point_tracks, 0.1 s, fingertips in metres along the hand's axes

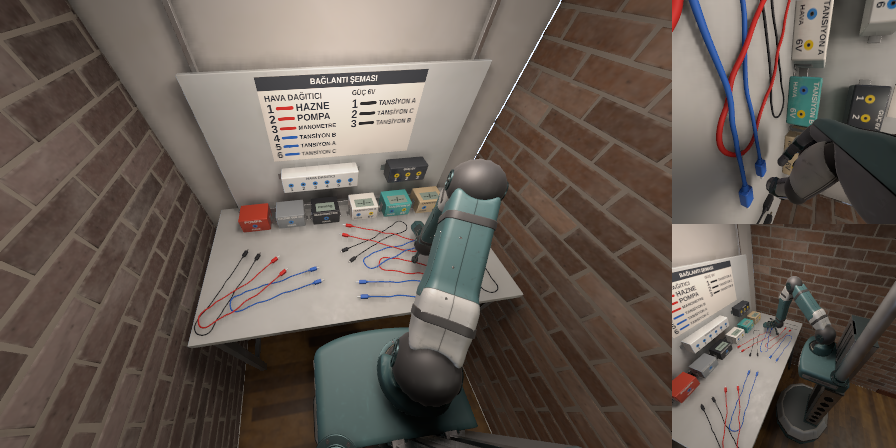R 392 40 968, 69 20 70, -40 -70 59, 10, tips 15 29 124, 16 65 125, 6 44 74. Base. Head -7 50. Camera 811, 0 -64 -77
0: (413.3, 227.1, 0.884)
1: (428.0, 234.8, 0.959)
2: (423.5, 229.7, 0.977)
3 thumb: (0.015, 0.029, 0.124)
4 index: (0.016, 0.065, 0.125)
5 middle: (0.006, 0.044, 0.074)
base: (0.000, 0.000, 0.000)
head: (-0.119, 0.874)

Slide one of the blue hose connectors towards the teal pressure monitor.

0: (411.3, 231.3, 0.895)
1: (426.0, 237.3, 0.971)
2: (422.3, 233.1, 0.985)
3 thumb: (0.016, 0.033, 0.123)
4 index: (0.016, 0.059, 0.123)
5 middle: (0.006, 0.044, 0.073)
